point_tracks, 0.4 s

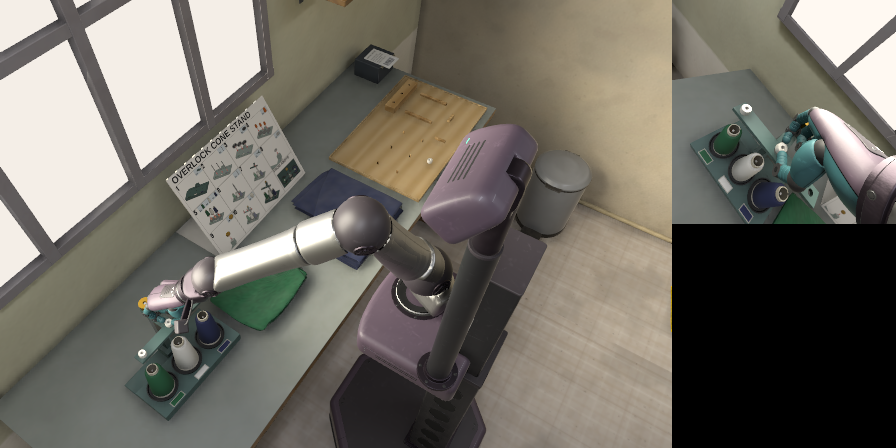R -381 224 1252, -8 63 77, -98 -20 6, 5, tips 18 32 107, 19 59 108, 6 45 63, -10 43 56, -22 42 51. Base. Camera 1363, 1 -61 -79
0: (159.5, 293.3, 1.159)
1: (173.5, 322.3, 1.251)
2: (162.9, 320.0, 1.252)
3: (0.018, 0.032, 0.107)
4: (0.019, 0.059, 0.108)
5: (0.006, 0.045, 0.063)
6: (-0.010, 0.043, 0.056)
7: (-0.022, 0.042, 0.051)
base: (0.000, 0.000, 0.000)

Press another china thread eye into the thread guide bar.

0: (158.9, 291.5, 1.154)
1: (171.9, 320.5, 1.246)
2: (163.5, 318.6, 1.247)
3: (0.019, 0.040, 0.103)
4: (0.020, 0.051, 0.103)
